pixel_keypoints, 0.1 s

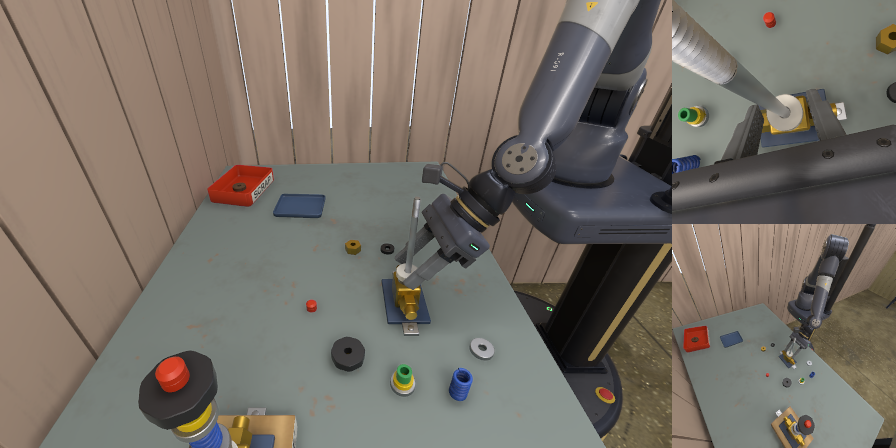R 117 72 543, -62 68 40, -9 -56 82, 49. Base. Camera 444, -3 -83 -56

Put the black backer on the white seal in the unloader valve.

R628488499577586499566544499 B500500500
